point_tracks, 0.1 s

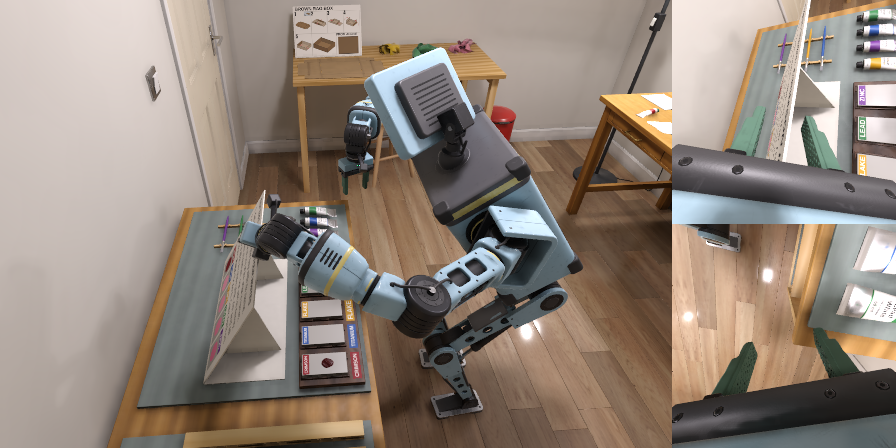R 68 -128 1586, 1 78 63, -89 29 -36, 68. L -194 44 1089, -40 9 91, 87 34 35, 44. Base. Camera 972, -1 -78 -63
0: (355.0, 157.3, 1.511)
1: (364.9, 183.6, 1.602)
2: (343.3, 190.2, 1.571)
10: (268.0, 238.1, 0.979)
11: (267.2, 245.4, 1.100)
12: (242.5, 236.9, 1.078)
base: (0.000, 0.000, 0.000)

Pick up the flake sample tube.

0: (355.0, 157.3, 1.511)
1: (364.9, 183.6, 1.602)
2: (343.3, 190.1, 1.570)
10: (270.3, 237.3, 0.962)
11: (269.2, 244.9, 1.082)
12: (244.2, 236.2, 1.060)
